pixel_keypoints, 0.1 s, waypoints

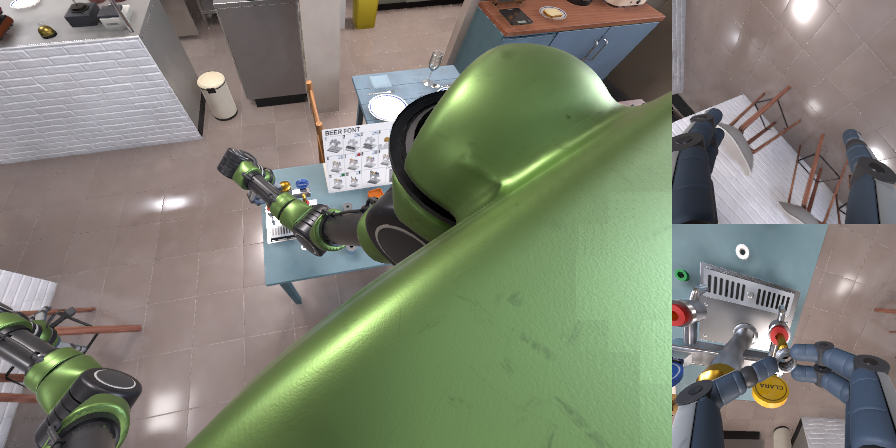R -267 -94 956, -11 49 86, -86 39 -34, 11, tips 0 -14 129, 12 15 131, -12 14 130. L -782 305 708, -44 24 86, 63 76 12, 126, tips 0 75 145, 12 -74 147, -12 -74 147. Base. Head -48 63. Camera 1816, 0 -45 -89

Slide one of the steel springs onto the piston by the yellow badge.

R428438526434466521429468525t500503498i500496498m500497499 L202668500246685500207630500 B501500500 E501500
